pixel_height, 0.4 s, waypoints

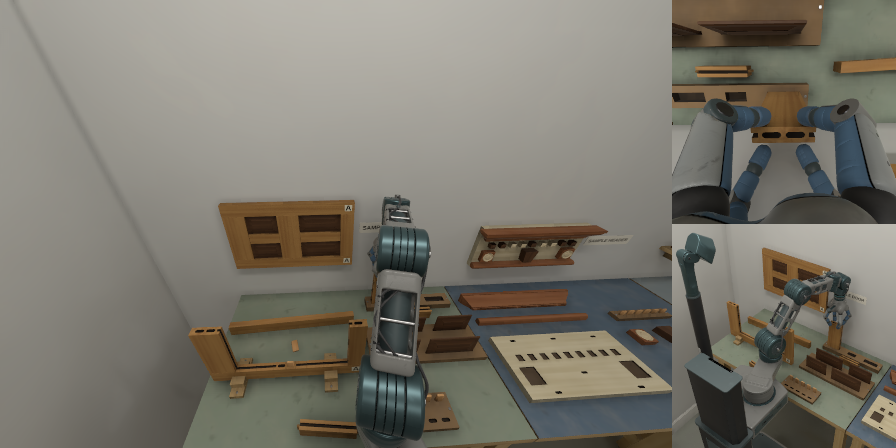R 183 585 631, 0 100 0, -74 0 67, 50, tips 0 -34 157, 34 0 157, 0 35 157, -36 0 157. Base. Camera 785, 0 52 86, 100 0 0

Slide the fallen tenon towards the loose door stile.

R369267230500511500498t500499500i500500501m500498501r502500501 B500500500
